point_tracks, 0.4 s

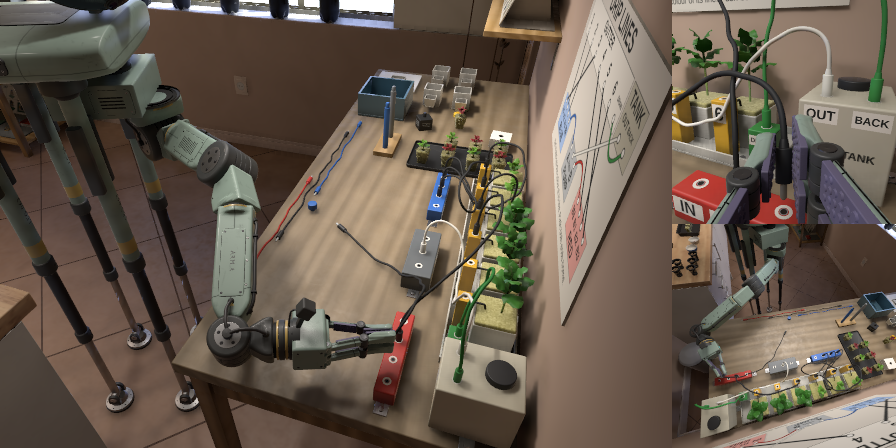R 77 184 764, 100 -2 7, 7 61 -79, 11. Base. Camera 724, -1 -78 -63
0: (308.5, 337.8, 0.755)
1: (380.4, 327.7, 0.776)
2: (383.2, 342.8, 0.751)
base: (0.000, 0.000, 0.000)

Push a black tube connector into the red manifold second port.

0: (313.5, 337.8, 0.757)
1: (385.8, 330.9, 0.773)
2: (387.5, 340.7, 0.757)
